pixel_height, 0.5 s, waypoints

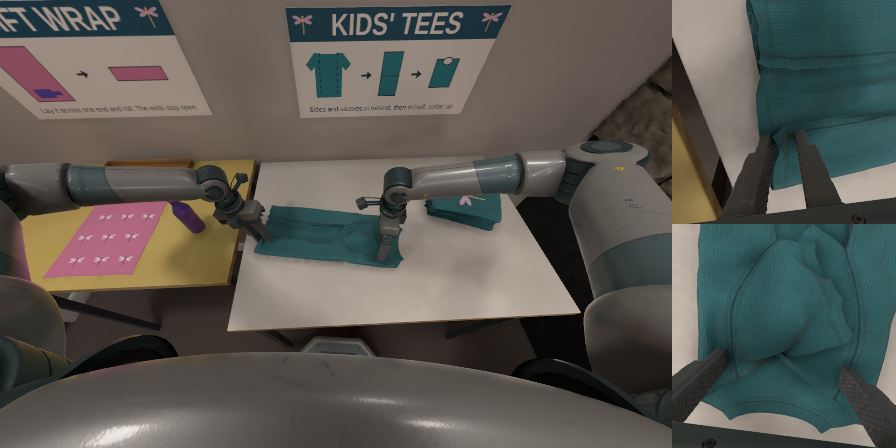R 151 654 375, 0 100 0, 14 0 99, 124. L -243 649 380, 22 98 -1, 97 -22 -9, 26. Base. Head 3 56. Camera 671, 0 83 56, 100 0 0

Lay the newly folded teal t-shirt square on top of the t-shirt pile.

R381235041499500500494 L257234036500500500507 B500500500
